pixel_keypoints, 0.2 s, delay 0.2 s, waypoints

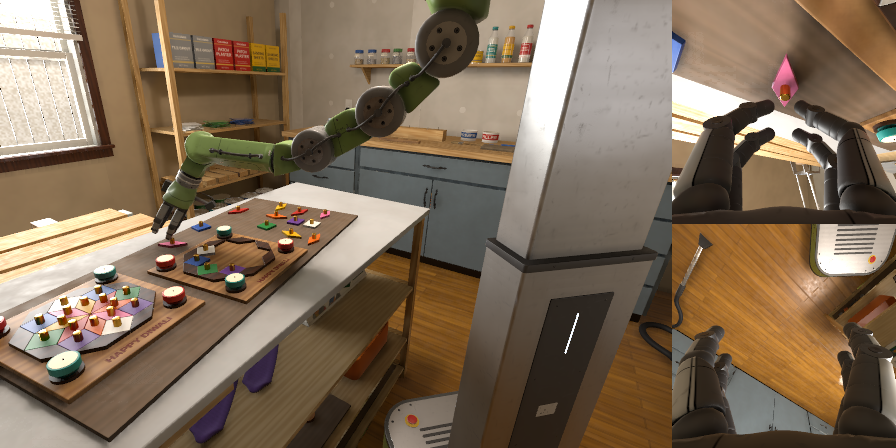R 768 -131 1143, -2 93 37, -98 6 -19, 126, tips 18 -74 147, 18 74 147, -18 74 147, -18 -74 147. L -470 15 963, -51 82 27, 12 38 -92, 21, tips 19 18 146, 18 -19 146, -18 -18 146, -18 18 146. Base. Camera 442, 2 -93 -37

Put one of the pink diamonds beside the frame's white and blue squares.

R743384499751438499714440499 L347461506328521502333510510t500500500i500499500m500500500r500500500 B500500500
